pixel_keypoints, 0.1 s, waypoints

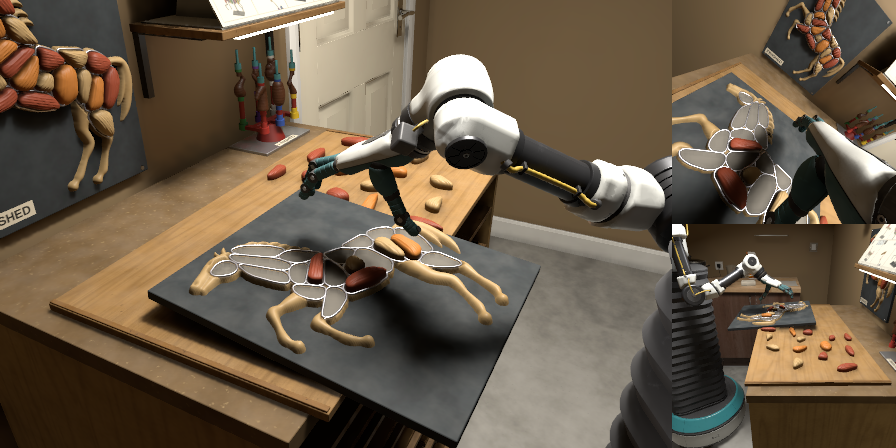R 29 -7 773, -7 85 52, -86 -31 40, 96, tips 15 -36 107, 21 130 107, 4 130 108, -12 131 105, -31 125 83. Base. Camera 471, -1 -88 -47

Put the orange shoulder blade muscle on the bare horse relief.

R521373510551512508479475509t500500500i500500500m500500499r500500500l500500500 B490505500
